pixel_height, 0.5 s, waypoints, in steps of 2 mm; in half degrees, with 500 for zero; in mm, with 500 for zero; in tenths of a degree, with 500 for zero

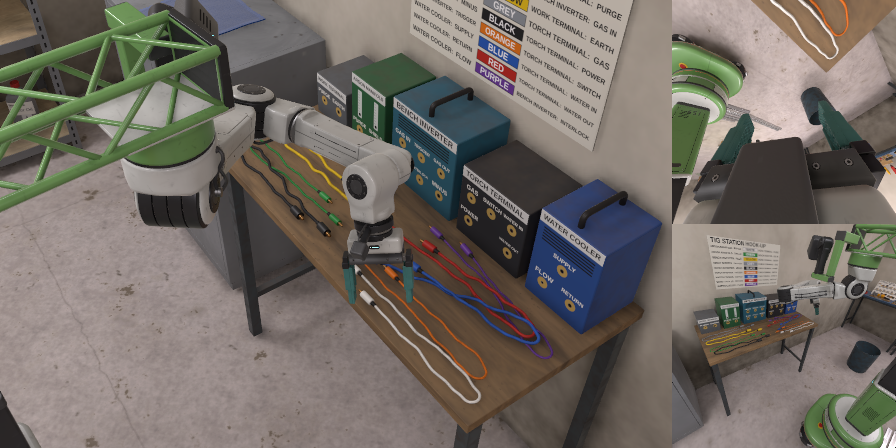R 63 1033 912, 9 94 -34, 99 -14 -11, 94. Base. Camera 2085, -1 68 73, 100 2 0

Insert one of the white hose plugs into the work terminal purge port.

R375243512571503502500
